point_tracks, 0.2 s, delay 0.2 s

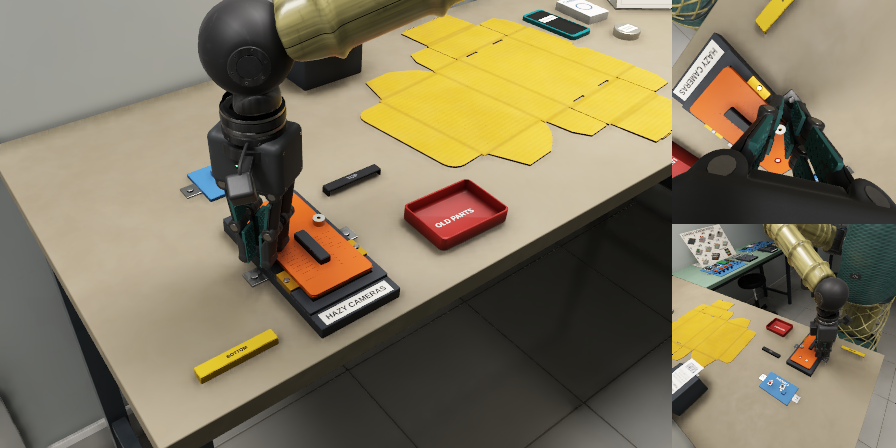R -80 18 738, -1 76 65, -93 -25 29, 13. Base. Camera 536, 1 -77 -64
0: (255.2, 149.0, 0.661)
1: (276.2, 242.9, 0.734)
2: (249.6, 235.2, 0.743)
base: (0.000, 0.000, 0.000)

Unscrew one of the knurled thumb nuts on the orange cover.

0: (268.2, 147.7, 0.661)
1: (286.5, 234.4, 0.743)
2: (262.2, 241.6, 0.734)
